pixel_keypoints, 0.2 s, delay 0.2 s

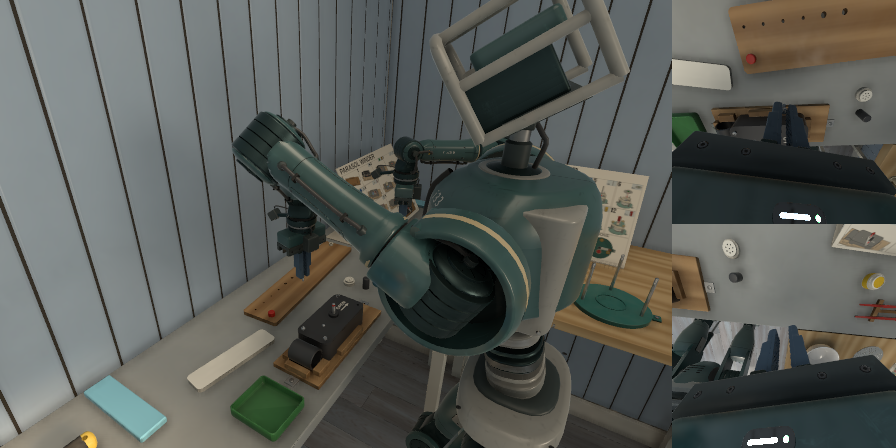R 188 -6 1105, -1 91 42, 22 -41 88, 15. L -82 117 952, -2 90 43, 74 -28 61, 8. Base. Camera 1494, 1 -90 -43

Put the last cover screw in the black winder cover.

R568436500 L503512472502575474502583473
